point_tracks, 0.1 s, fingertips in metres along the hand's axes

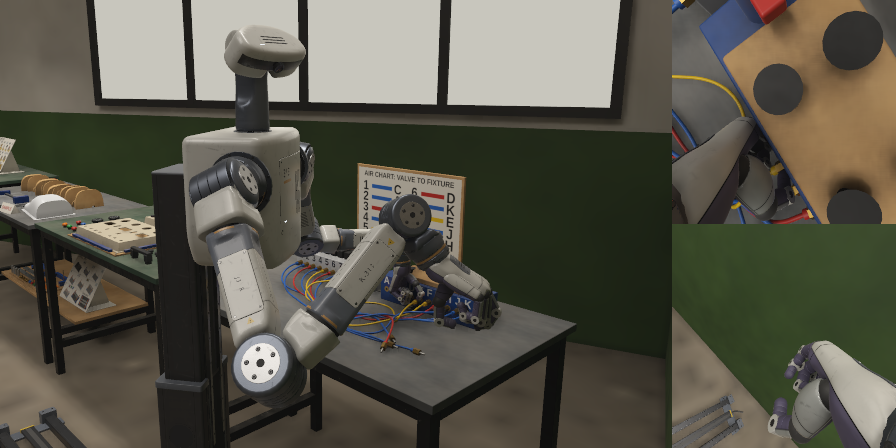R 216 181 1046, 0 97 22, 98 5 -19, 16, tips 17 25 106, 17 69 108, 6 44 74, -10 41 66, -22 40 60. L 262 256 1986, 56 79 -26, 52 -58 -63, 8, tips 14 -31 106, 18 -62 108, 6 -46 63, -10 -43 56, -22 -42 51. Base. Camera 728, 0 -97 -22
0: (467.1, 262.1, 1.019)
1: (452.8, 329.9, 1.050)
2: (474.5, 331.6, 1.043)
3 thumb: (0.017, 0.025, 0.106)
4 index: (0.017, 0.069, 0.108)
5 middle: (0.006, 0.044, 0.074)
6 ring: (-0.010, 0.041, 0.066)
7 little: (-0.022, 0.040, 0.060)
10: (395.2, 272.8, 2.017)
11: (419.8, 300.9, 1.977)
12: (414.6, 305.3, 1.994)
13 thumb: (0.014, -0.031, 0.106)
14 index: (0.018, -0.062, 0.108)
15 middle: (0.006, -0.046, 0.063)
16 ring: (-0.010, -0.043, 0.056)
17 little: (-0.022, -0.042, 0.051)
base: (0.000, 0.000, 0.000)

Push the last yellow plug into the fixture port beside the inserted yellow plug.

0: (467.2, 262.0, 1.020)
1: (452.8, 329.8, 1.050)
2: (474.7, 331.5, 1.043)
5 middle: (0.006, 0.044, 0.075)
10: (395.3, 272.8, 2.017)
11: (421.0, 300.1, 1.973)
12: (413.8, 306.1, 1.998)
13 thumb: (0.016, -0.023, 0.106)
14 index: (0.017, -0.069, 0.108)
15 middle: (0.006, -0.043, 0.070)
16 ring: (-0.010, -0.041, 0.061)
17 little: (-0.021, -0.040, 0.055)
